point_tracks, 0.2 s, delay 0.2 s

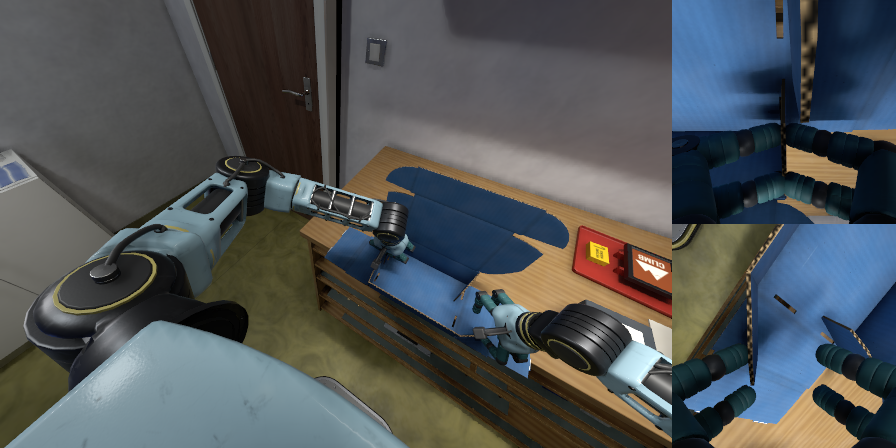R 343 227 514, 3 33 94, -10 -94 33, 44, tips 19 -31 114, 19 30 114, -19 30 114, -19 -30 114. L 165 75 672, 23 35 91, -82 -44 38, 0, tips 19 6 109, 19 -7 109, -19 -5 103, -19 7 102. Base. Camera 1424, 0 -65 -76
0: (525.0, 328.1, 0.400)
1: (489.3, 337.6, 0.503)
2: (480.3, 307.2, 0.524)
3: (0.019, -0.031, 0.114)
4: (0.019, 0.030, 0.114)
5: (-0.019, 0.030, 0.114)
6: (-0.019, -0.030, 0.114)
10: (389.9, 235.7, 0.563)
11: (387.1, 246.2, 0.676)
12: (393.2, 249.4, 0.669)
13: (0.019, 0.006, 0.109)
14: (0.019, -0.007, 0.109)
15: (-0.019, -0.005, 0.103)
16: (-0.019, 0.007, 0.102)
base: (0.000, 0.000, 0.000)

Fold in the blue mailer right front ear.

0: (491.0, 294.3, 0.429)
1: (463.2, 310.5, 0.531)
2: (445.3, 286.9, 0.548)
3: (0.019, -0.030, 0.114)
5: (-0.019, 0.031, 0.114)
6: (-0.019, -0.031, 0.114)
10: (389.4, 238.6, 0.575)
11: (386.2, 249.1, 0.687)
12: (392.2, 252.3, 0.680)
13: (0.019, 0.001, 0.106)
14: (0.019, 0.000, 0.103)
15: (-0.019, -0.001, 0.104)
16: (-0.019, 0.001, 0.105)
